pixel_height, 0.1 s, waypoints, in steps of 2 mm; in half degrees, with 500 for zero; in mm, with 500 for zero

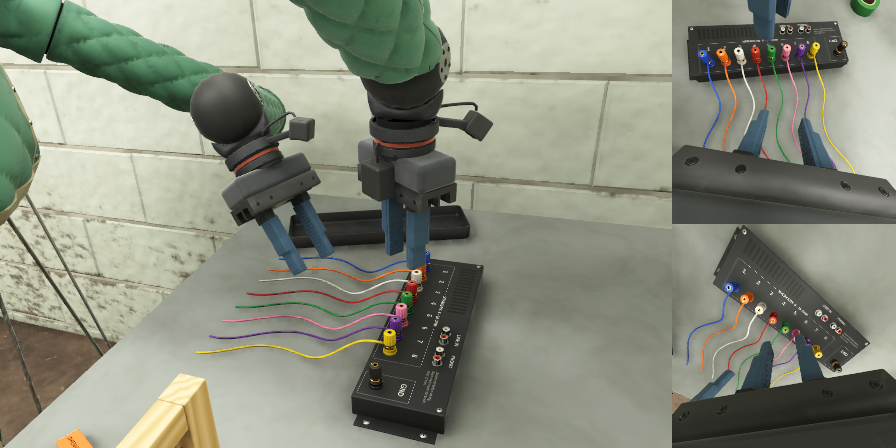R 59 317 555, 0 100 0, 53 0 -85, 29. L -52 345 603, 45 80 -40, -66 0 -75, 39. Camera 1225, -3 45 89, 100 6 0

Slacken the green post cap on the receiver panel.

R404256449501499501495 L309254440499500500500
